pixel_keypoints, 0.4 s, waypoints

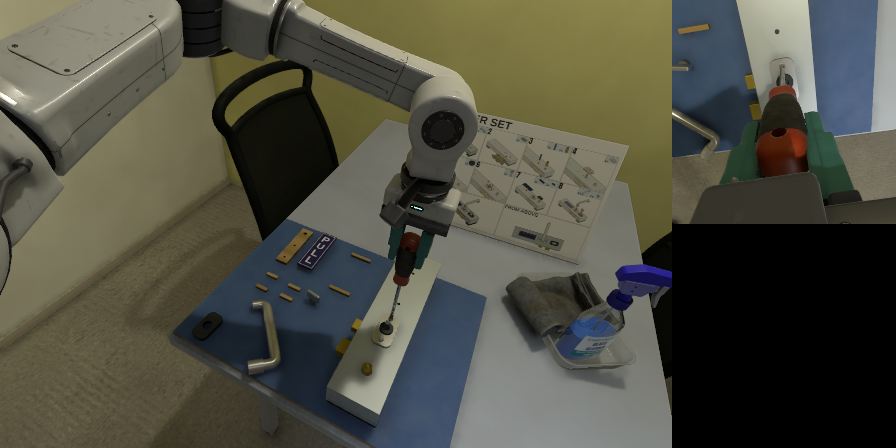R 111 46 576, -6 76 65, 90 31 -29, 32. Base. Camera 1415, 6 -76 -65

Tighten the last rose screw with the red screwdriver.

R583450511563529523571558495 B500500500
